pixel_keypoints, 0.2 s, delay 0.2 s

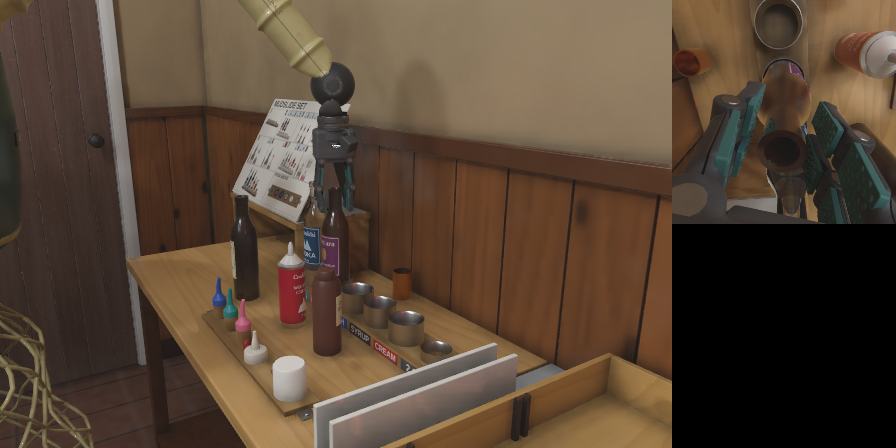R -3 -47 1126, 2 96 26, -99 6 -14, 43. Camera 481, -1 -96 -26

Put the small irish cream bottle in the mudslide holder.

R497369497515455498482458497
